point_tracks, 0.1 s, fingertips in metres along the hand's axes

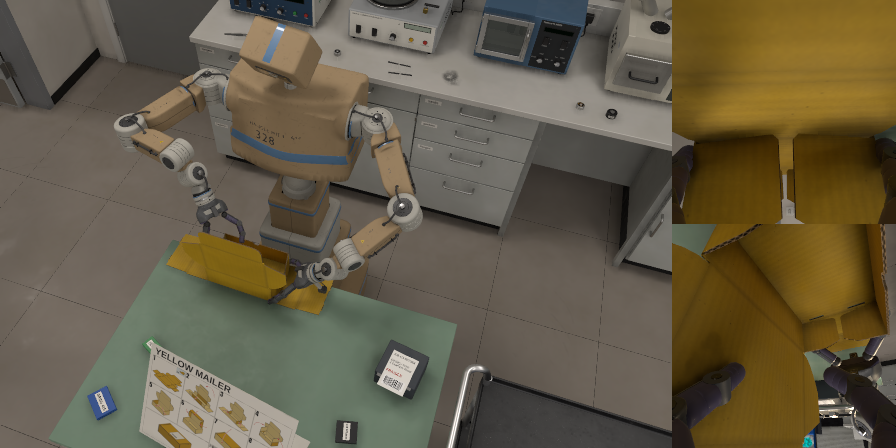R -318 64 1804, 40 87 29, 79 -48 38, 64, tips 0 -40 146, 0 40 147. L -175 179 1916, -72 21 66, -32 75 -58, 126, tips 0 79 143, 0 -77 144. Base. Camera 2506, 1 -61 -79
0: (209.8, 209.1, 1.769)
1: (216.1, 251.5, 1.788)
2: (240.1, 237.6, 1.820)
3 thumb: (0.000, -0.040, 0.146)
4 index: (0.000, 0.040, 0.147)
10: (305.7, 273.9, 1.836)
11: (270.8, 298.6, 1.873)
12: (287.9, 261.3, 1.958)
13 thumb: (0.000, 0.079, 0.143)
14 index: (0.000, -0.077, 0.144)
base: (0.000, 0.000, 0.000)

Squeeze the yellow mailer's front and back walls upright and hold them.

0: (205.8, 215.5, 1.751)
1: (211.7, 258.5, 1.768)
2: (236.7, 244.2, 1.800)
3 thumb: (0.000, -0.042, 0.147)
4 index: (0.000, 0.041, 0.146)
10: (305.8, 273.9, 1.837)
11: (270.8, 298.3, 1.874)
12: (287.9, 261.5, 1.958)
13 thumb: (0.000, 0.048, 0.151)
14 index: (0.000, -0.032, 0.151)
